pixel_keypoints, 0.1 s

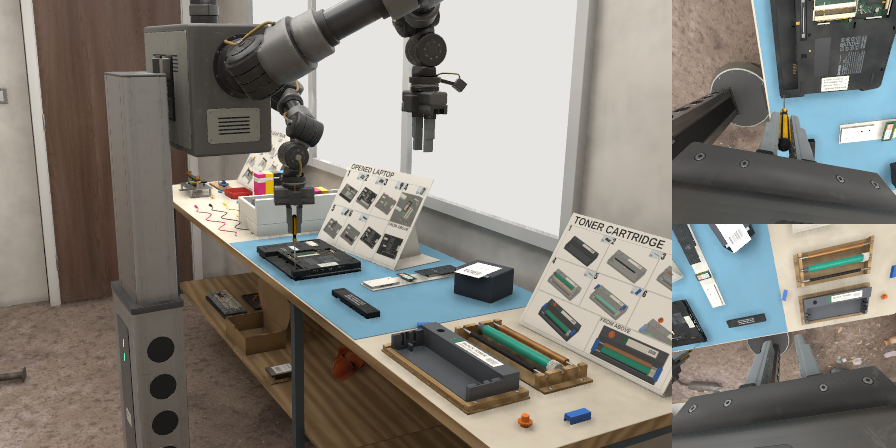R 195 -176 1616, 0 97 24, 48 21 -85, 30. L -117 13 2032, 0 97 24, 99 -4 14, 14. Base. Camera 1457, 0 -97 -24

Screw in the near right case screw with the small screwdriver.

R587301500 L458444500462505502456507499 B500500500
